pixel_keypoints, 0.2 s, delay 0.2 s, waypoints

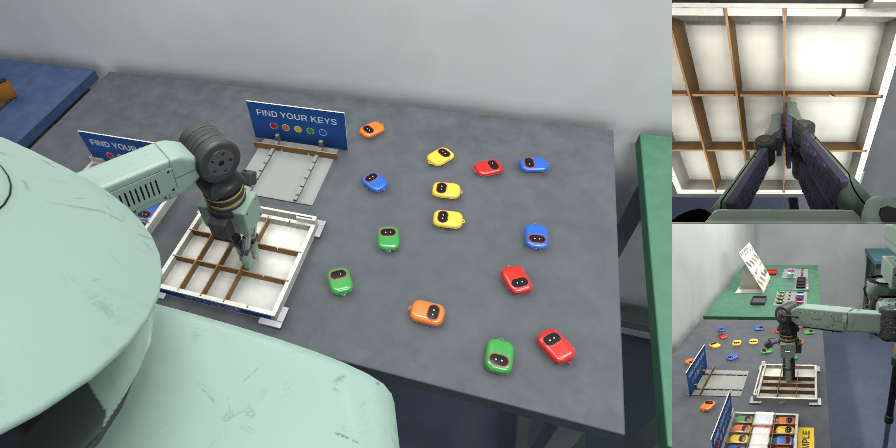R -161 55 915, 9 65 75, 95 18 -27, 1. Base. Camera 736, -9 -65 -75

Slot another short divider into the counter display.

R396478501402541503420547499 B500500500
